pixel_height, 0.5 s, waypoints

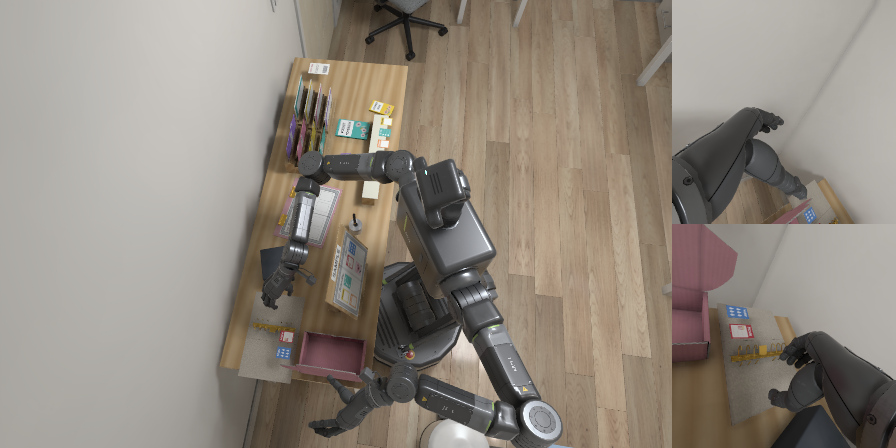R -284 1594 419, -1 99 -14, -75 -10 -66, 49, tips 15 15 124, 21 79 125, 4 79 125, -12 80 122, -28 82 110. L -107 1240 63, -76 58 30, 35 -2 94, 96, tips 15 12 123, 21 -106 124, 4 -106 125, -13 -107 122, -28 -104 102. Base. Camera 1705, -5 91 40, 100 6 0

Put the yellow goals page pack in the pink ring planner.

R289306042514484502501t500500500i500500499m500500500r500500500 L322401465500500500500 B500500500
